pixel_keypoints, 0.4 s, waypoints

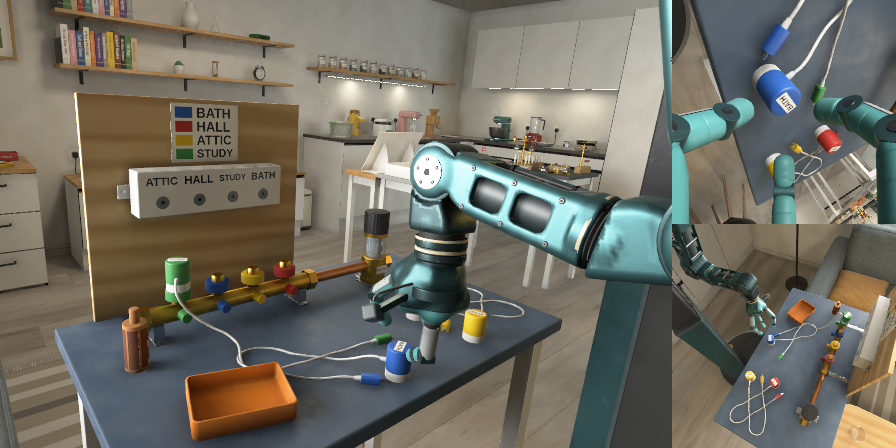R 103 147 638, -11 66 74, -5 -75 66, 53, tips 0 -35 152, 30 17 152, -30 17 152. Base. Camera 395, 6 -97 -25

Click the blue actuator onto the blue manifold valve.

R582632573567731563560658563t500500500i500500500m500500500
